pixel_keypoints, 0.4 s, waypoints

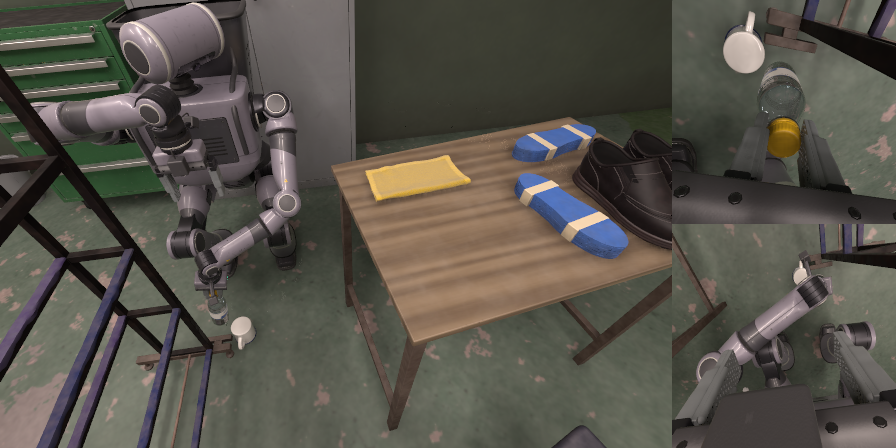R -324 -76 744, 5 70 71, -99 13 -6, 94. L -422 241 1092, -21 61 76, -97 -2 -25, 31. Camera 1238, -5 -70 -71

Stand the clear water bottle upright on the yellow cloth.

R342384500 L381601562376624557388623555
